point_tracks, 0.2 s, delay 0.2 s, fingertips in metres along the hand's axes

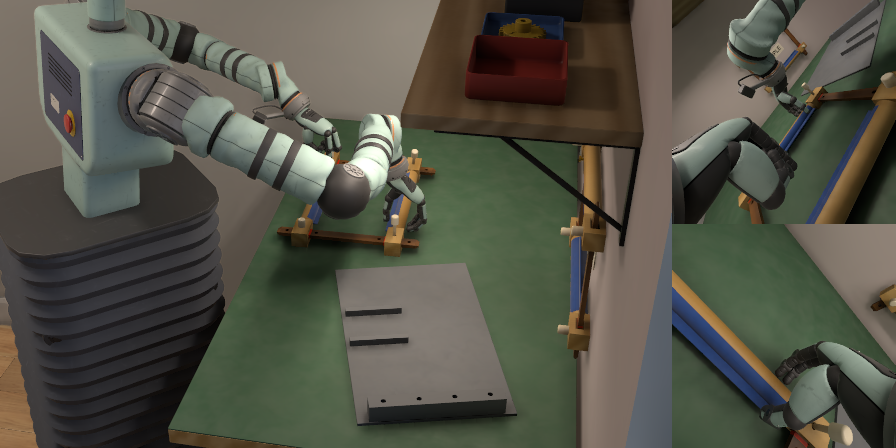R 127 -6 2006, -29 78 55, 94 34 0, 36, tips 12 15 104, 20 64 105, 6 64 105. L -18 -133 2098, 23 89 40, -84 -3 55, 0, tips 18 -37 68, 15 -40 104, 5 -37 63. Base. Camera 1084, -1 -85 -53
0: (417.9, 171.8, 1.939)
1: (384.8, 215.2, 2.006)
2: (411.2, 224.9, 2.006)
3 thumb: (0.012, 0.015, 0.104)
4 index: (0.020, 0.064, 0.105)
5 middle: (0.006, 0.064, 0.105)
10: (312.8, 106.3, 2.050)
11: (322.4, 159.7, 2.104)
12: (330.3, 159.6, 2.093)
13 thumb: (0.018, -0.037, 0.068)
14 index: (0.015, -0.040, 0.104)
15 middle: (0.005, -0.037, 0.063)
base: (0.000, 0.000, 0.000)

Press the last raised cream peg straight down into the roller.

0: (418.9, 147.4, 1.908)
1: (386.4, 193.1, 1.975)
2: (413.4, 202.4, 1.974)
3 thumb: (0.012, 0.014, 0.104)
10: (352.6, 95.2, 2.075)
11: (361.8, 147.5, 2.131)
12: (370.4, 146.8, 2.123)
13 thumb: (0.018, -0.038, 0.068)
15 middle: (0.005, -0.036, 0.063)
